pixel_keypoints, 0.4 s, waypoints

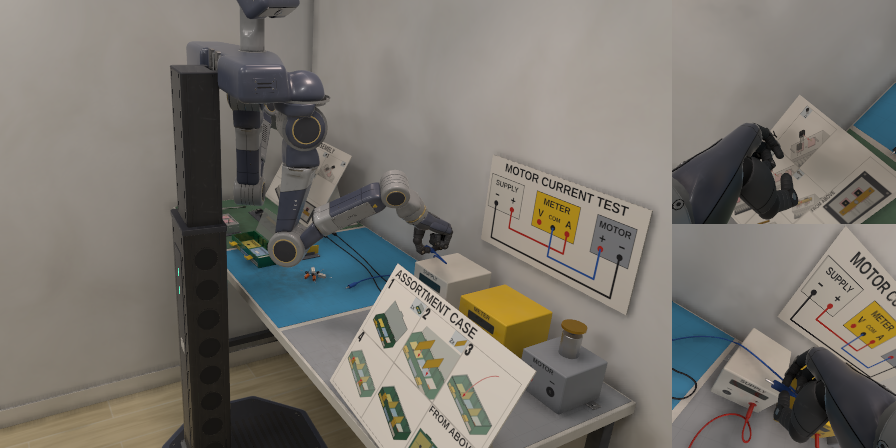R 241 76 1520, 5 90 43, 91 -22 35, 0, tips 17 37 105, 19 56 107, 7 45 62, -10 43 56, -22 41 51. L -108 -250 2128, 11 77 63, -90 34 -26, 12, tips 17 -28 106, 17 -66 108, 6 -43 74, -10 -41 66, -22 -39 59. Base. Camera 811, 4 -93 -36

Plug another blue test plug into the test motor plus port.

R619506447616574450624573443t503518489i504481486m500500500r500500500l500500500 L464349500463396499474390501t500501501i500499500m500500499r500500500l500499499 B500500501
